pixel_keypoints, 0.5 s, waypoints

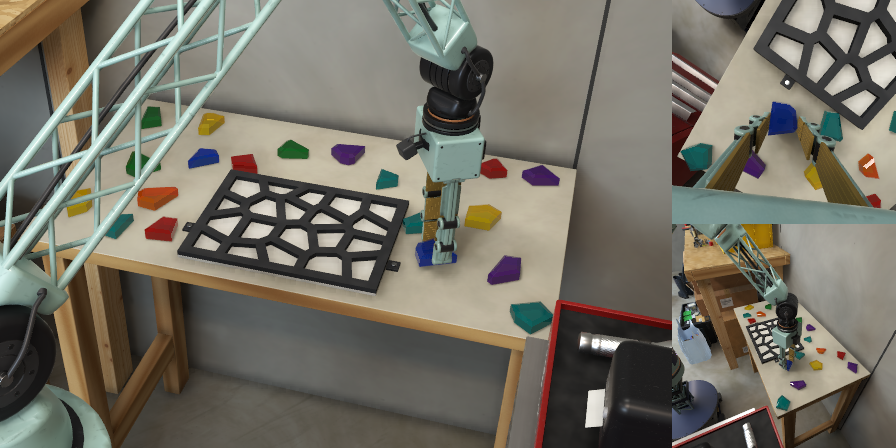R 177 27 1698, -2 80 60, -21 -59 78, 54. Camera 1935, 2 -80 -60

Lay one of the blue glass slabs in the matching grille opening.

R568414481564516484561485479
